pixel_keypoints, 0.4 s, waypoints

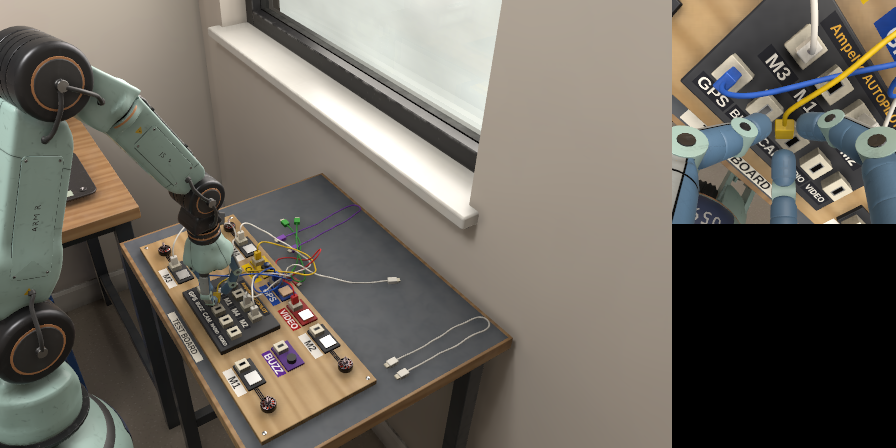R -239 133 1250, 0 75 66, 81 38 -44, 21, tips 0 -18 147, 16 9 147, -17 9 146. Base. Camera 934, 0 -79 -61

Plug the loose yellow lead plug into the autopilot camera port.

R371538504372595506388611503t500501500i500500500m499500500 B501500500
